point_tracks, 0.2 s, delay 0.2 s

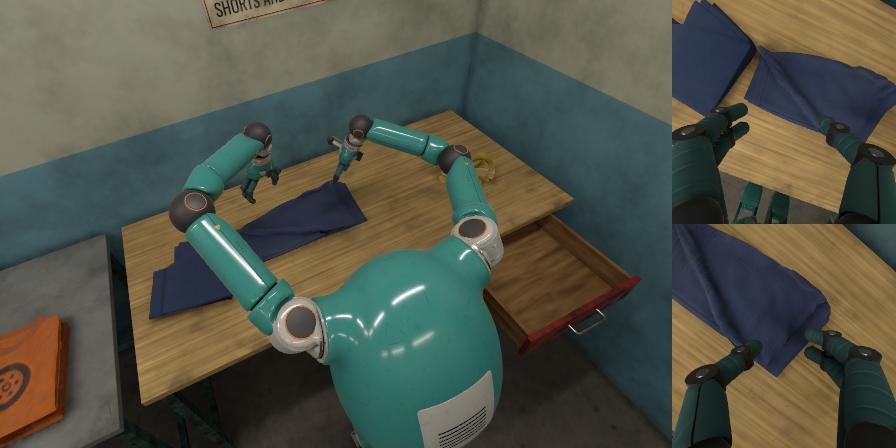R 13 -185 1348, -26 47 84, 39 -75 54, 47, tips 0 -33 146, 12 31 147, -12 31 147. L -231 -109 1196, -11 53 84, 69 -57 45, 79, tips 0 48 146, 12 -48 147, -12 -47 147. Base. Camera 1871, -8 -67 -73
0: (348.6, 149.6, 1.247)
1: (335.1, 177.4, 1.330)
2: (342.2, 164.9, 1.366)
3: (0.000, -0.033, 0.146)
4: (0.012, 0.031, 0.147)
5: (-0.012, 0.031, 0.147)
10: (259.4, 163.4, 1.095)
11: (273.6, 180.4, 1.218)
12: (249.3, 197.0, 1.174)
13: (0.000, 0.048, 0.146)
14: (0.012, -0.048, 0.147)
15: (-0.012, -0.047, 0.147)
base: (0.000, 0.000, 0.000)

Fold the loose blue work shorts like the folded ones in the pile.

0: (340.2, 161.9, 1.304)
1: (327.3, 183.4, 1.400)
2: (337.5, 172.4, 1.426)
3: (0.000, -0.030, 0.145)
4: (0.012, 0.030, 0.146)
5: (-0.012, 0.030, 0.146)
10: (259.4, 163.5, 1.095)
11: (273.7, 180.4, 1.218)
12: (249.3, 197.1, 1.174)
13: (0.000, 0.049, 0.146)
14: (0.012, -0.047, 0.147)
15: (-0.012, -0.048, 0.147)
